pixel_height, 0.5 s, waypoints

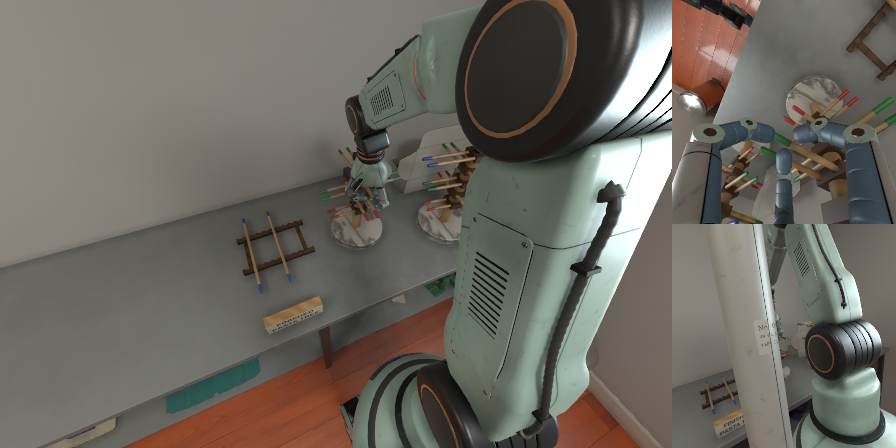R 96 473 477, 13 99 7, -45 -1 89, 23, tips 0 -20 132, 17 10 132, -17 10 132. Base. Head -22 50. Camera 766, 0 77 64, 100 0 0

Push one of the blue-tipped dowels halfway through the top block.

R318217235491465509501t500500500i500500500m500500500 B500500500
